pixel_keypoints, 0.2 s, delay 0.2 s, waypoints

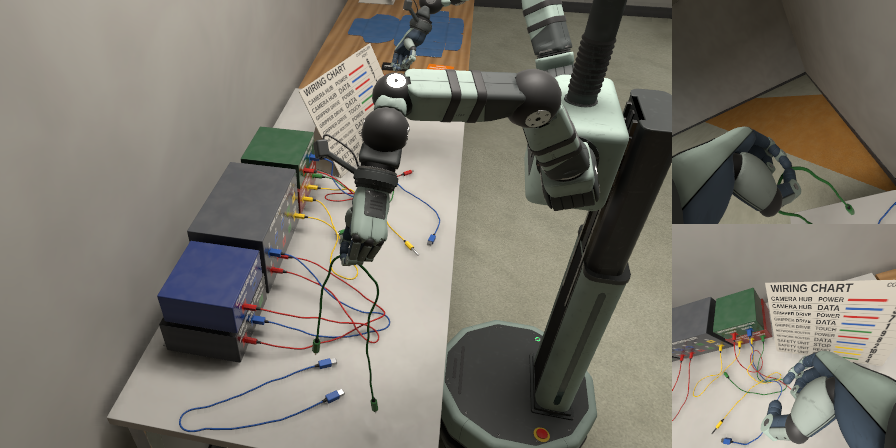R 191 -441 1616, -8 95 -30, -55 21 81, 15, tips 14 20 91, 14 59 91, 5 36 62, -8 34 56. L 12 54 859, -35 75 56, -14 -64 76, 0, tips 15 -30 91, 16 -43 92, 5 -37 56, -8 -35 50. Base. Camera 1867, -1 -76 -65

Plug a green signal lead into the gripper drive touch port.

R568214500571262497561272502t500500499i500500500m501500499r500500500 L538461500506544502509561498t500497499i501504498m500499500r499500499 B499500500
